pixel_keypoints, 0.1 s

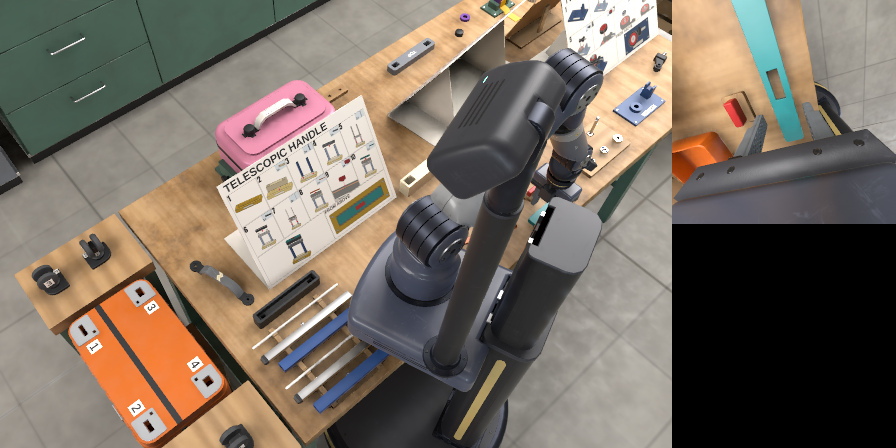R 538 -41 1629, 0 55 84, 65 63 -42, 54. Base. Camera 2189, 0 -55 -84

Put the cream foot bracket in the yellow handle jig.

R713420488 B500500500
